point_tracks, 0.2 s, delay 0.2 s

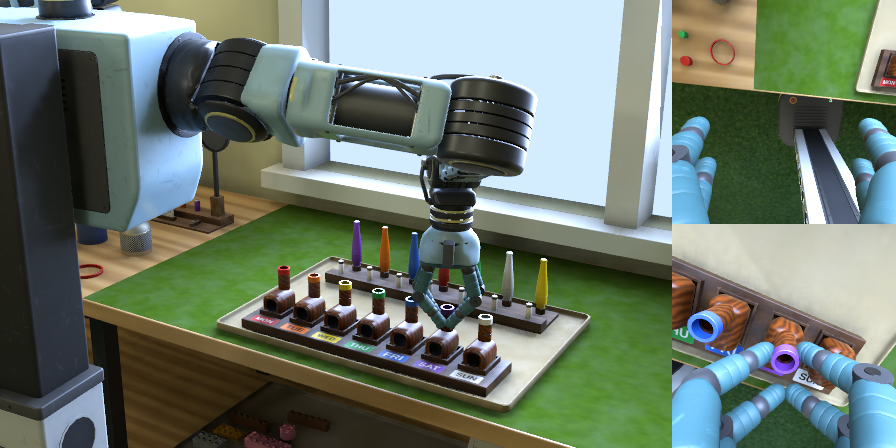R 156 131 1360, -2 96 28, 99 6 -15, 15, tips 19 -14 131, 19 16 131, -19 8 128, -19 -6 128. L -357 -154 1513, 0 94 33, 89 15 -43, 112, tips 19 66 131, 19 -66 131, -19 -66 131, -19 66 131. Base. Camera 1439, -1 -94 -33
0: (449.5, 234.2, 1.327)
1: (432.9, 314.2, 1.363)
2: (457.3, 316.0, 1.358)
3: (0.019, -0.014, 0.131)
4: (0.019, 0.016, 0.131)
5: (-0.019, 0.008, 0.128)
6: (-0.019, -0.006, 0.128)
10: (102.6, 49.4, 1.474)
11: (142.4, 130.0, 1.485)
12: (76.8, 121.4, 1.542)
13: (0.019, 0.066, 0.131)
14: (0.019, -0.066, 0.131)
15: (-0.019, -0.066, 0.131)
16: (-0.019, 0.066, 0.131)
base: (0.000, 0.000, 0.000)

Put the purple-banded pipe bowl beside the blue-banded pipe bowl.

0: (454.3, 213.6, 1.325)
1: (429.5, 293.4, 1.363)
2: (469.6, 296.7, 1.354)
3: (0.019, -0.026, 0.131)
4: (0.019, 0.027, 0.131)
5: (-0.019, 0.023, 0.131)
6: (-0.019, -0.022, 0.131)
10: (102.6, 49.4, 1.474)
11: (142.5, 129.9, 1.485)
12: (76.9, 121.5, 1.542)
